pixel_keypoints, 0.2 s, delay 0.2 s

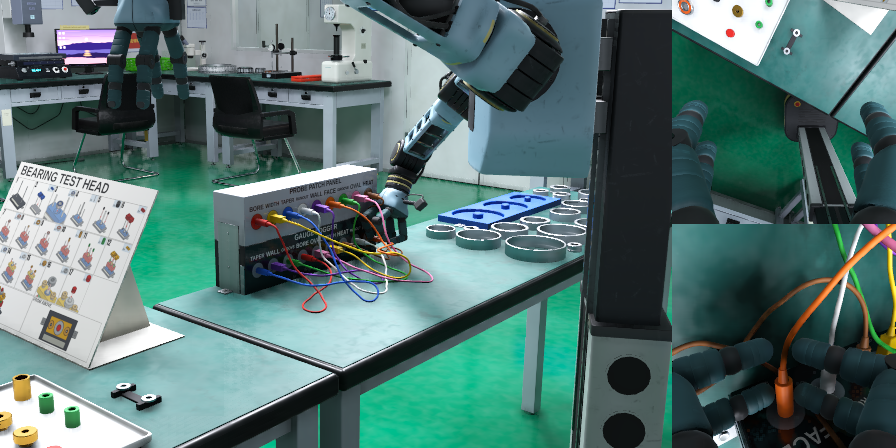R 96 50 1930, -32 93 -17, -59 -34 -73, 11, tips 19 -14 109, 19 13 108, -19 15 108, -19 -15 108. L -238 -168 1086, 0 97 24, 20 -23 95, 112, tips 19 66 131, 19 -66 131, -19 -66 131, -19 66 131. Base. Camera 538, 0 -97 -24

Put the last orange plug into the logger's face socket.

R570448484561527490550518482t500491500i500509500m500513501r500491501 L310160500 B500500500
